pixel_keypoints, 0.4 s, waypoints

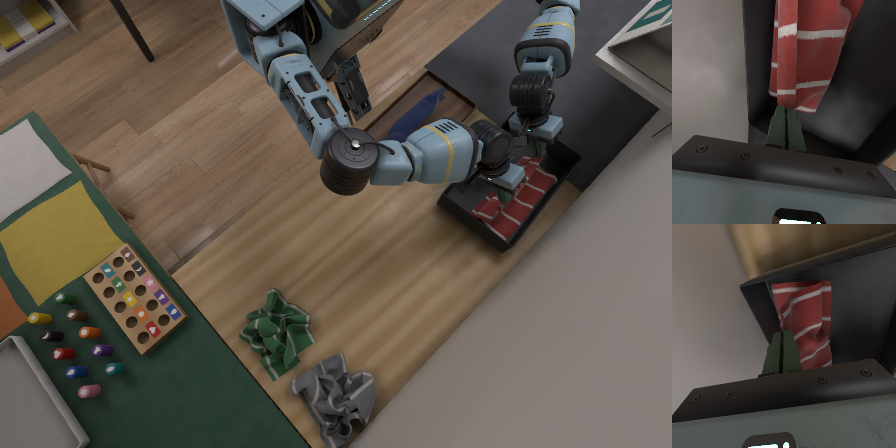R 411 -65 958, 48 51 71, -58 -43 69, 2. L 531 -189 1023, 47 52 72, -58 -43 69, 2. Base. Camera 1004, 0 -33 -94

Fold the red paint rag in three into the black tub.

R661426510674471509664464513 L699352507700398505705401511 B500500500
